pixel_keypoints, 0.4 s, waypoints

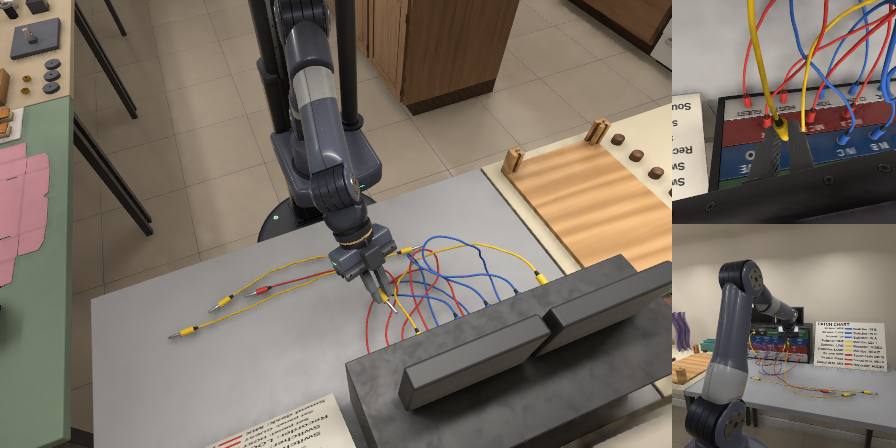R 85 130 776, 39 84 38, 81 -51 29, 12. Base. Camera 886, -6 -58 -82

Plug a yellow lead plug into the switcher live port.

R522567483532654481542648473 B500500500
